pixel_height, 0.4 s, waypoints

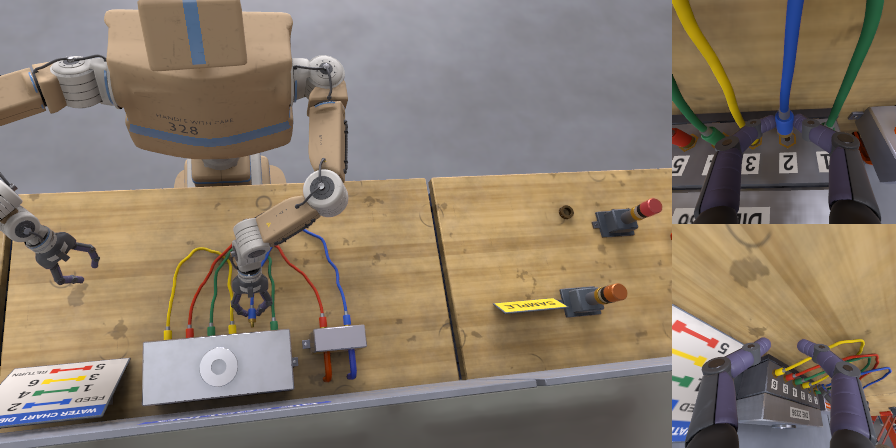R -455 1286 268, 33 91 -24, 58 0 81, 31, tips 0 -24 146, 0 23 146. L -38 1359 184, 4 85 -52, 100 0 9, 15, tips 0 17 145, 0 -15 146. Base. Camera 1426, 14 94 31, 99 -14 0

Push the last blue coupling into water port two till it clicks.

R085270141t500500500i500500500 L251314066503499501485t500489496i500516494 B500500500
